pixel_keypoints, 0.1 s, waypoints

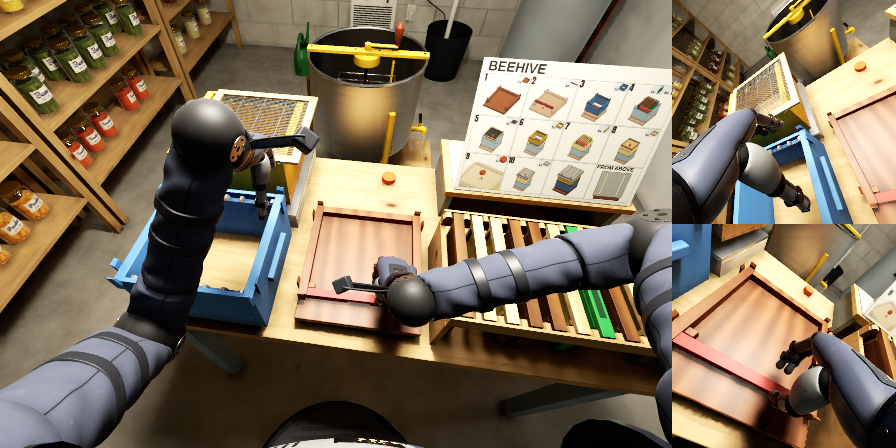R 91 143 675, -9 60 79, 14 -78 61, 30, tips 15 24 125, 24 69 125, 6 69 125, -10 41 64, -21 39 59. L -125 -66 559, 0 59 81, 4 81 -59, 96, tips 15 12 123, 21 -106 124, 4 -106 125, -13 -107 122, -28 -104 102. Base. Camera 725, 0 -59 -81

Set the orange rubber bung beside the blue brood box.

R554556499541616496542581502t500500500i500500500m500500500r500500502l501501499 B516500528
